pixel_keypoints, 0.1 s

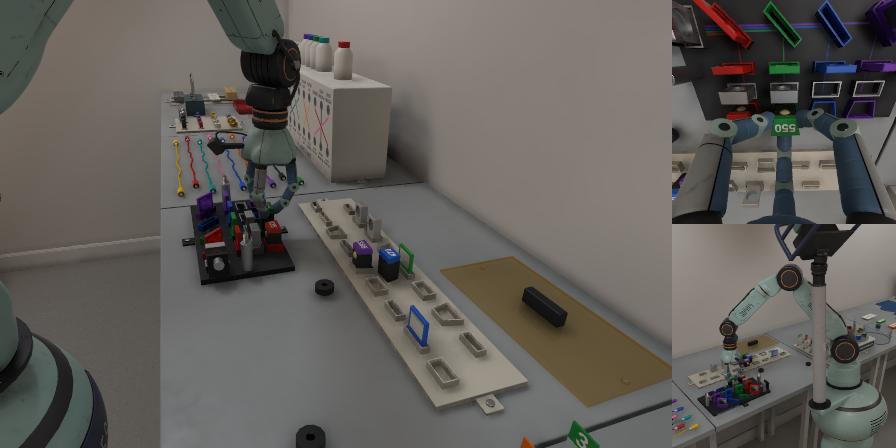R -124 -31 816, -8 90 42, 20 -40 89, 20, tips 0 -19 146, 19 11 146, -10 7 145. Base. Camera 393, 3 -90 -43

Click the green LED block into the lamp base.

R433383504429482512433474496t500524486i470480478m528485479
